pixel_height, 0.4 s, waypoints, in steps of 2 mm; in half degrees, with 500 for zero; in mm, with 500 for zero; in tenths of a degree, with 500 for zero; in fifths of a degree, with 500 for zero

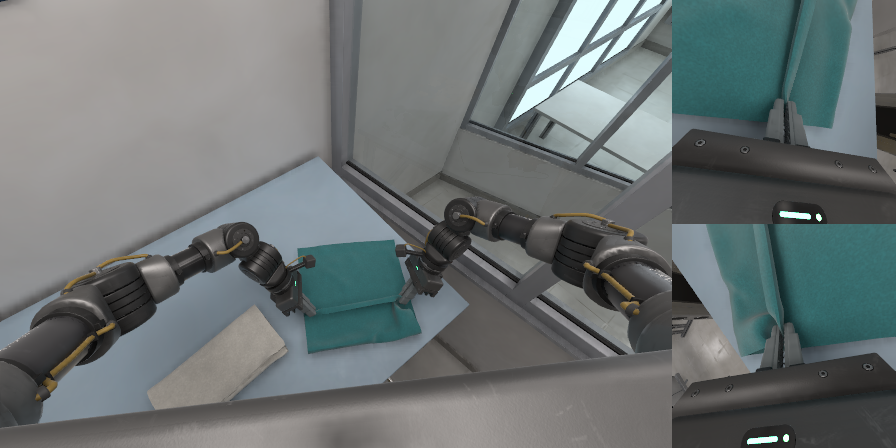R 181 794 296, -40 85 -36, -12 33 93, 4. L -67 794 263, 49 84 -24, 12 -34 -93, 4. Base. Head -6 56. Camera 1623, 0 83 56, 100 0 0

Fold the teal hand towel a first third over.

R402296414499500499496 L309308413499501501499 B500500500
